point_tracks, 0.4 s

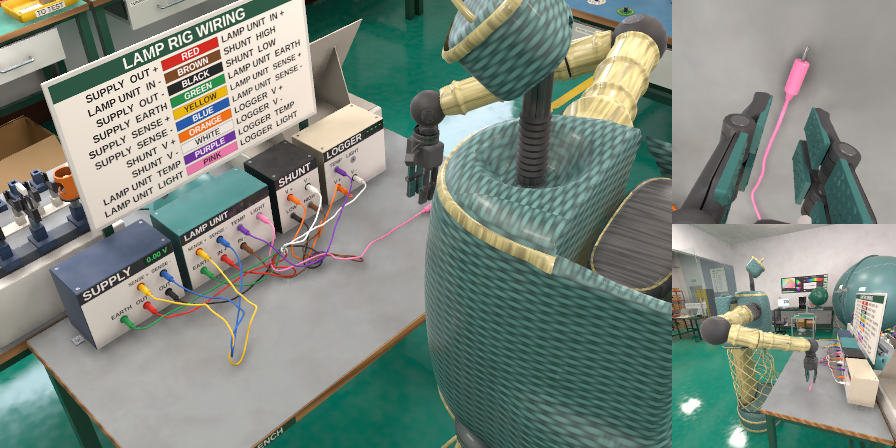R 216 -82 2032, -1 83 56, 63 44 -63, 30. Base. Camera 2064, -8 -78 -62
0: (423.9, 148.7, 1.964)
1: (413.5, 186.3, 2.047)
2: (427.2, 194.6, 2.016)
base: (0.000, 0.000, 0.000)

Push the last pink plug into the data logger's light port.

0: (425.7, 155.0, 1.973)
1: (415.7, 192.2, 2.057)
2: (429.0, 200.6, 2.024)
